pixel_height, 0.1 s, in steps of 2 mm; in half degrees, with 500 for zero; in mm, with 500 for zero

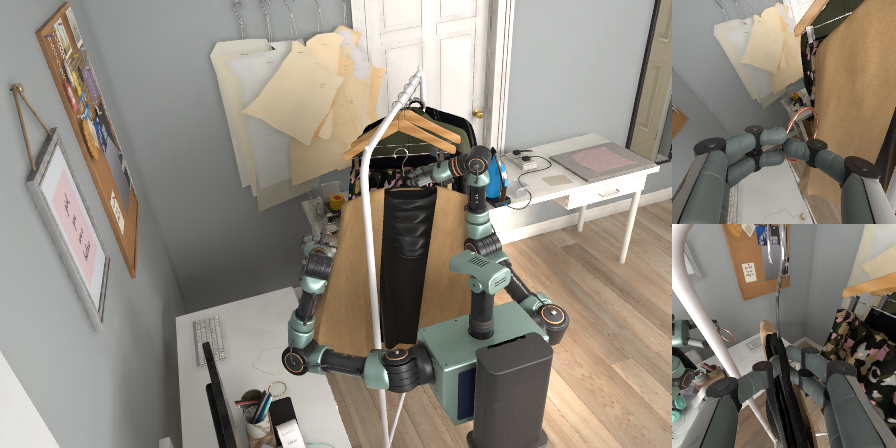R 163 836 1551, -84 41 36, 39 -1 92, 0, tips 0 -7 144, 12 8 147, -12 4 144. L -158 970 1440, -6 29 96, 92 38 -6, 0, tips 0 9 129, 12 -5 131, -12 -6 131. Camera 1545, -5 53 84, 99 10 0

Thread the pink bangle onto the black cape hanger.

R411180355500500500500t500518491i500483492m500479486 L321229313515505510500t500495498i500506496m500505497
